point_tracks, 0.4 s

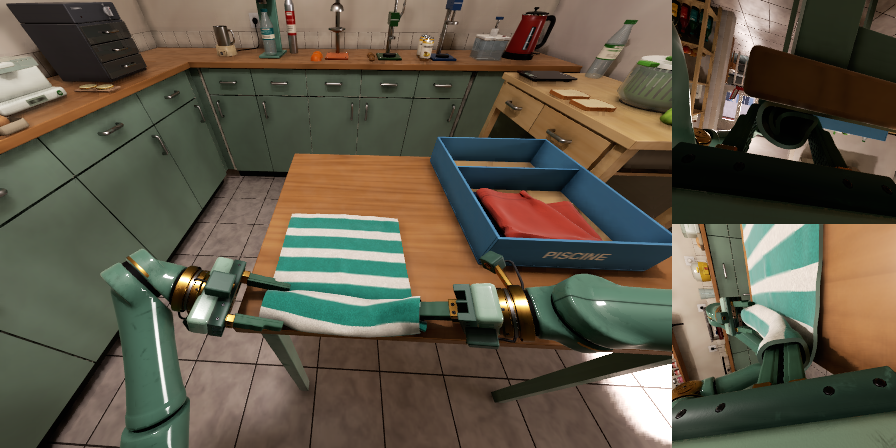R 118 141 365, -87 17 47, 48 51 71, 3. L -98 140 385, 94 27 22, 3 -71 71, 56. Base. Head 3 46. Camera 396, 0 -70 -72
0: (496.3, 310.9, 0.309)
1: (405.8, 308.0, 0.357)
2: (409.3, 311.3, 0.373)
10: (203.5, 290.3, 0.358)
11: (282.6, 284.4, 0.412)
12: (273.1, 327.2, 0.358)
base: (0.000, 0.000, 0.000)
head: (0.052, 0.798)

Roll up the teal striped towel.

0: (496.1, 310.8, 0.309)
1: (405.7, 308.0, 0.357)
2: (409.2, 311.3, 0.373)
10: (202.0, 293.0, 0.355)
11: (281.4, 289.1, 0.405)
12: (272.8, 327.5, 0.357)
